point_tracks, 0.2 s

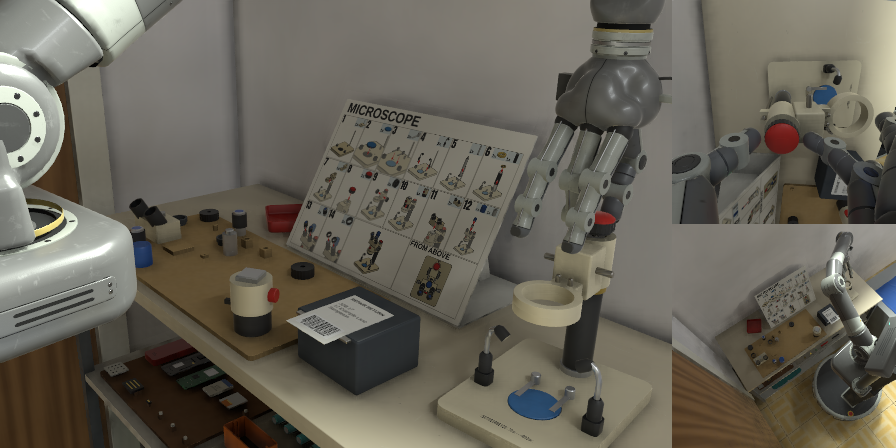R 300 -14 780, -1 94 34, -74 22 -63, 47, tips 0 -38 175, 30 105 171, 0 32 178, -30 106 171. Base. Camera 473, 1 -94 -34
0: (610.5, 106.7, 0.739)
1: (609.4, 204.9, 0.801)
2: (580.4, 217.1, 0.759)
3: (0.000, -0.038, 0.175)
4: (0.030, 0.105, 0.171)
5: (0.000, 0.032, 0.178)
6: (-0.030, 0.106, 0.171)
base: (0.000, 0.000, 0.000)

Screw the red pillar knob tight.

0: (611.8, 107.0, 0.739)
1: (597.8, 202.9, 0.808)
2: (595.2, 220.2, 0.749)
3: (0.000, -0.036, 0.175)
4: (0.030, 0.120, 0.161)
5: (0.000, 0.034, 0.178)
6: (-0.030, 0.121, 0.161)
